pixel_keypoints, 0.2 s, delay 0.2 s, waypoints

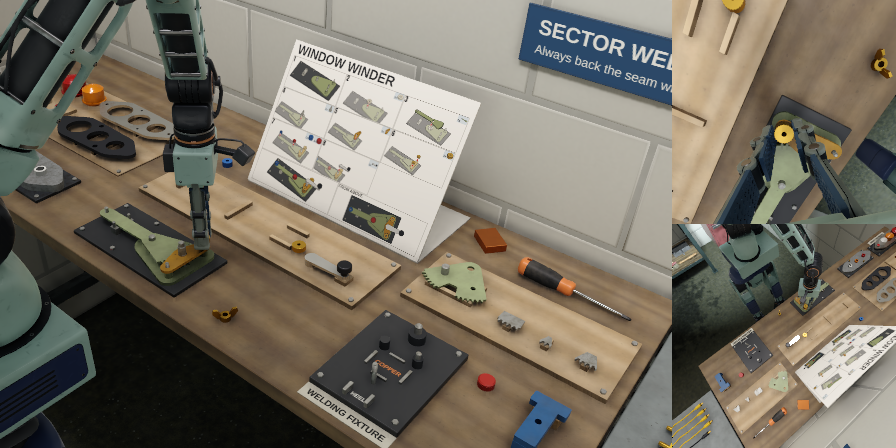R -230 14 1241, -4 82 57, 6 57 -82, 24. Base. Camera 798, 4 -82 -58

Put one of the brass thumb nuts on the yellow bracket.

R361422501375505494356515508 B500500500
